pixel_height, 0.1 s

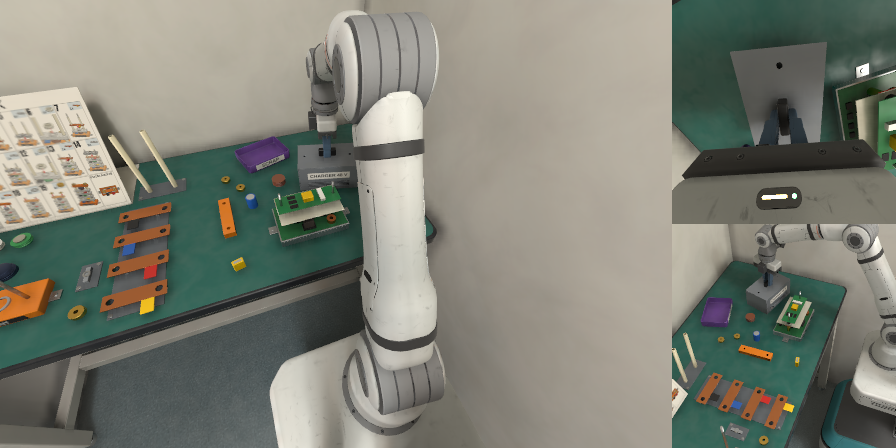R -26 458 658, 0 100 1, 8 1 -100, 13. Camera 555, 0 77 64, 100 0 0

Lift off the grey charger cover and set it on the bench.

R326150095500500500514
